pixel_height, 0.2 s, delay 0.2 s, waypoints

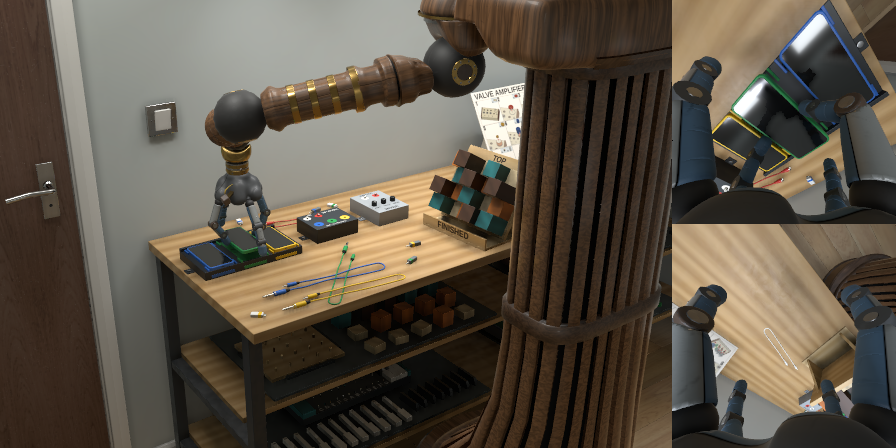R 671 654 2333, 0 100 0, -83 0 -55, 195, tips 0 -110 179, 109 0 179, 0 109 179, -109 0 179. L -260 873 1968, 0 100 0, -83 0 -57, 64, tips 0 42 178, 116 0 177, 0 -42 178, -116 0 177. Base. Camera 938, 0 39 92, 100 1 0

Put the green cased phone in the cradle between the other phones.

R563115283500500500500i500500500m500500500r500500500 L241239051500499500485t500486494i501500500m500521492r500500500 B500500500
